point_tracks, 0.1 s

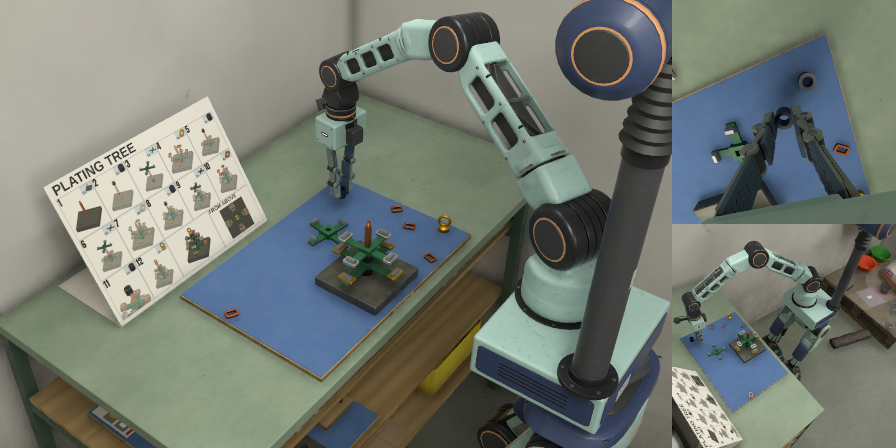R 11 -86 1879, 0 79 62, 71 -44 55, 22. Base. Camera 1156, 0 -79 -61
0: (340.0, 137.8, 1.805)
1: (333.2, 187.9, 1.868)
2: (346.7, 180.0, 1.891)
base: (0.000, 0.000, 0.000)

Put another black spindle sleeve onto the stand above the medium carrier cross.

0: (343.2, 130.3, 1.755)
1: (337.2, 181.5, 1.819)
2: (349.1, 174.7, 1.839)
